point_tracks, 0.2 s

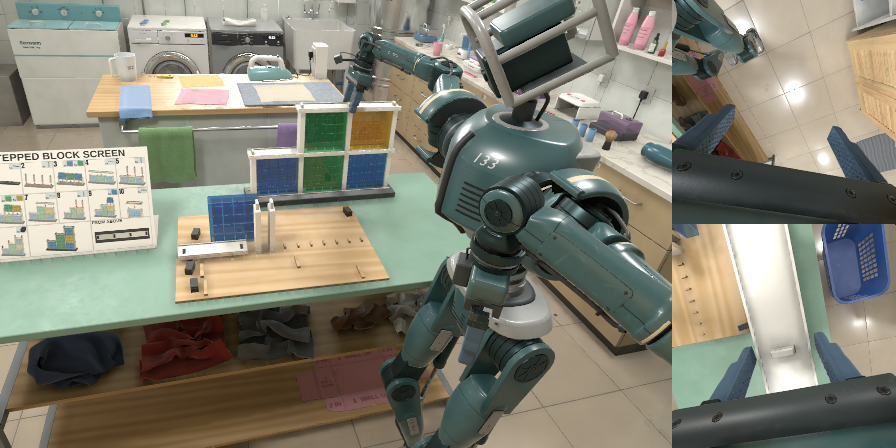R 46 -402 1607, -31 84 45, -28 -53 80, 70. L 200 151 694, -7 84 54, -35 48 -80, 110. Base. Camera 855, 7 -84 -53
0: (360.3, 69.6, 1.554)
1: (352.5, 108.9, 1.572)
2: (344.6, 100.2, 1.643)
10: (492.2, 260.7, 0.629)
11: (465.9, 357.7, 0.641)
12: (476.7, 299.0, 0.746)
base: (0.000, 0.000, 0.000)

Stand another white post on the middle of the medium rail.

0: (360.8, 63.1, 1.542)
1: (352.8, 102.7, 1.560)
2: (345.1, 94.2, 1.632)
10: (492.2, 260.5, 0.629)
11: (465.8, 357.5, 0.641)
12: (476.6, 298.8, 0.746)
